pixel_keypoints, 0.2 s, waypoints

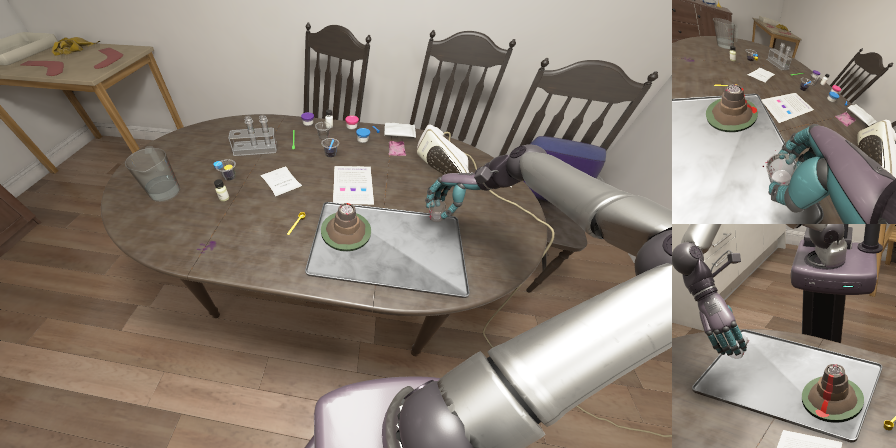R 280 -42 800, -27 76 59, -56 -62 55, 35, tips 15 21 124, 21 71 126, 3 71 126, -13 65 122, -28 67 109. Camera 694, 0 -67 -75

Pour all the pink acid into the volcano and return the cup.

R644450575622508554611494542t501511498i500493499m500496499r500501500l500501500
